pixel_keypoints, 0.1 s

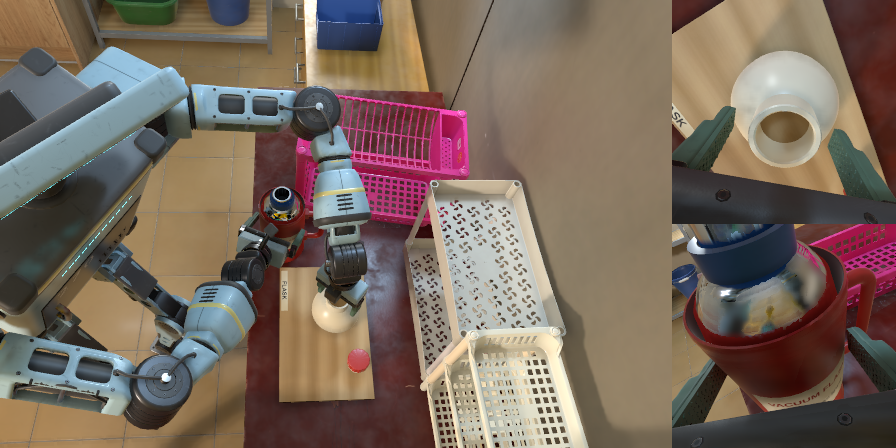R -141 5 1249, 27 -50 82, 93 35 -9, 110. L 4 181 1222, -9 51 86, 80 55 -24, 86. Base. Camera 1211, 9 -52 -85

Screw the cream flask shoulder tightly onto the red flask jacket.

R423541500425492498458511501 L506579501511623505490598497 B500500500
